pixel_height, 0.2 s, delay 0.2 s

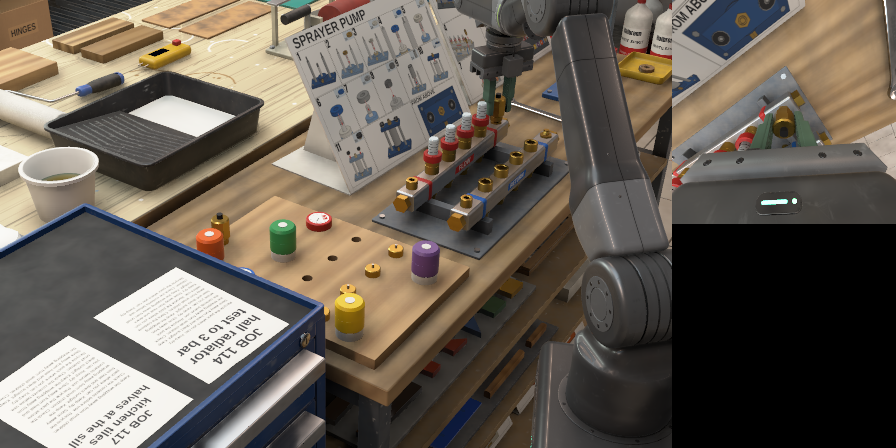R 313 746 1641, 0 100 0, 90 0 43, 29. Base. Camera 846, 0 53 85, 100 0 0

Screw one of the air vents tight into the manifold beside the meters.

R496106099500499500511
